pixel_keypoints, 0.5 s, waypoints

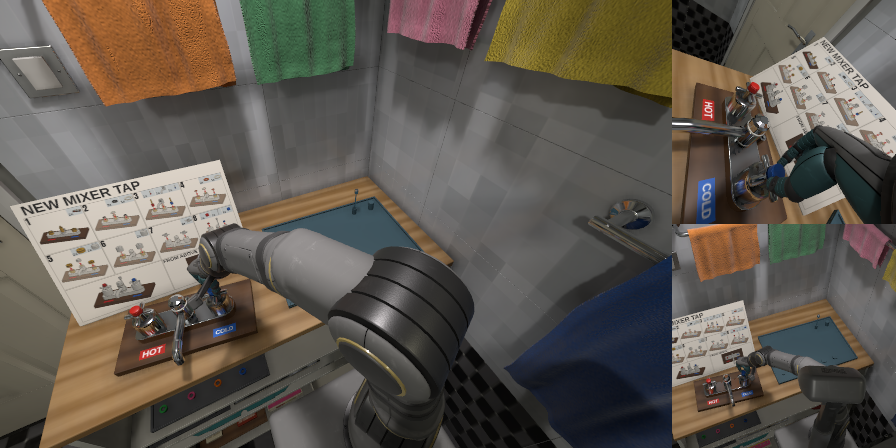R -271 142 585, -1 73 68, -84 -37 39, 7, tips 13 26 105, 13 55 105, 5 38 52. Base. Camera 623, 0 -72 -69

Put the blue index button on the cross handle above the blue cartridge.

R352535481378596483368584488t500498500i500501500m500500502 B500500500
